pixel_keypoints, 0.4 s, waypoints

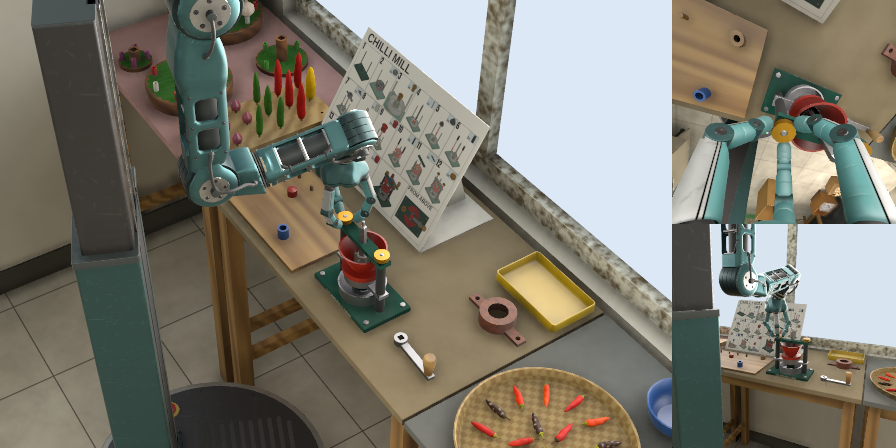R 17 -17 2113, 6 78 62, 41 55 -73, 30, tips 0 -24 152, 19 11 153, -20 12 152. Base. Camera 1590, 0 -73 -68

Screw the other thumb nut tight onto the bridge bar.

R505410500508478497508493503t500509497i491495496m509494496
